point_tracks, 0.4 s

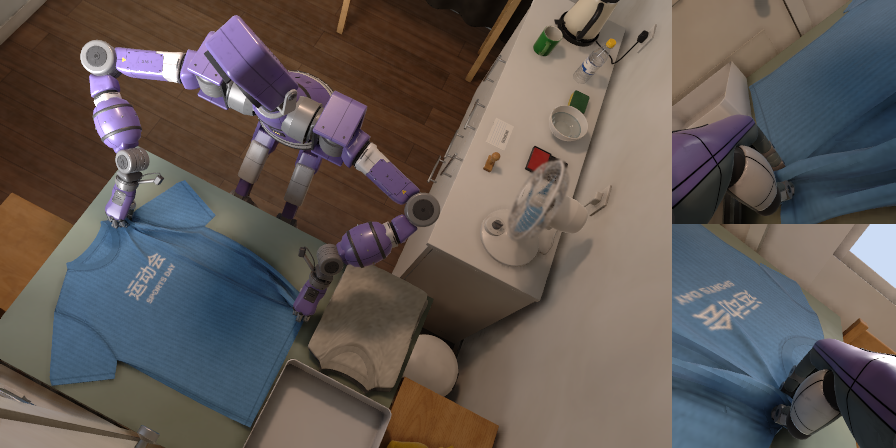R -638 -11 1666, -17 40 90, -42 80 -44, 0, tips 17 41 122, 20 56 126, 5 56 125, -13 51 122. L -108 254 1649, -18 40 90, 41 -80 44, 1, tips 15 -42 122, 16 -59 125, 4 -59 125, -13 -54 122. Base. Camera 2426, 16 -39 -91
0: (119.4, 202.3, 1.558)
1: (128.5, 216.9, 1.671)
2: (124.7, 222.1, 1.662)
3: (0.017, 0.041, 0.122)
4: (0.020, 0.056, 0.126)
5: (0.005, 0.056, 0.125)
6: (-0.013, 0.051, 0.122)
10: (304.2, 295.9, 1.541)
11: (300.8, 304.0, 1.654)
12: (297.7, 310.1, 1.644)
13: (0.015, -0.042, 0.122)
14: (0.016, -0.059, 0.125)
15: (0.004, -0.059, 0.125)
16: (-0.013, -0.054, 0.122)
base: (0.000, 0.000, 0.000)

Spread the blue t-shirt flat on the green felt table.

0: (119.2, 202.5, 1.557)
1: (128.4, 216.9, 1.670)
2: (124.6, 222.1, 1.661)
3: (0.019, 0.068, 0.109)
4: (0.019, 0.034, 0.116)
5: (0.005, 0.047, 0.120)
6: (-0.013, 0.050, 0.122)
10: (304.5, 296.4, 1.541)
11: (301.3, 304.4, 1.653)
12: (298.3, 310.3, 1.644)
13: (0.019, -0.068, 0.108)
14: (0.020, -0.037, 0.116)
15: (0.005, -0.049, 0.121)
16: (-0.013, -0.053, 0.122)
